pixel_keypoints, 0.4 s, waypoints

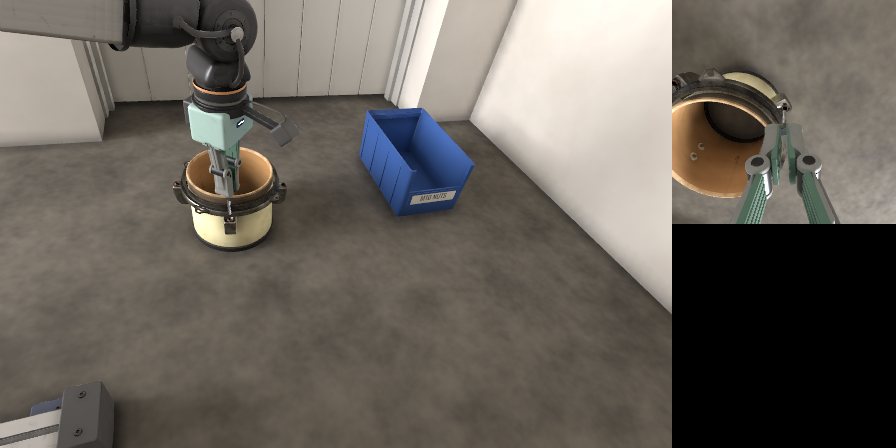R -162 -60 591, -13 72 69, -34 62 -71, 5. Base. Camera 555, 13 -71 -69

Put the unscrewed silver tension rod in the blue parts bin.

R383267425392388434386398438
